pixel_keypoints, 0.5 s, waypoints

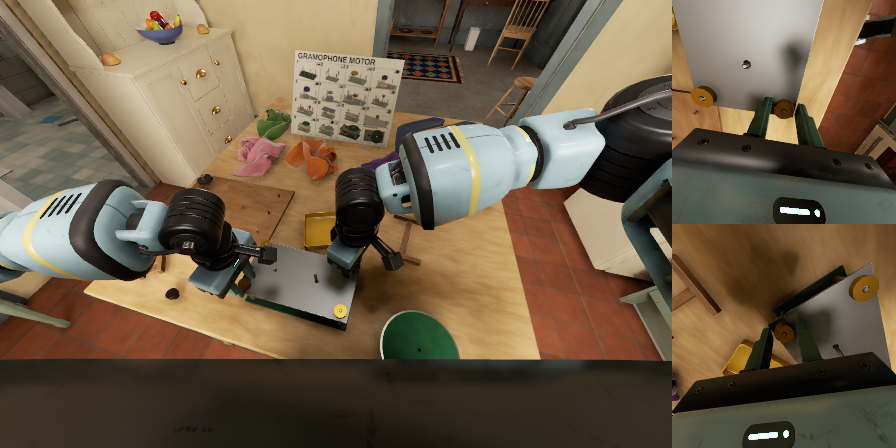R 35 91 495, 1 62 79, -57 65 -50, 33. L -194 124 471, -1 61 79, -32 75 -58, 33. Base. Head 0 52. Camera 535, 0 -62 -79

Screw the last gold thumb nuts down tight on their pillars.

R518513500517555484512565517 L385544499404593520410580479
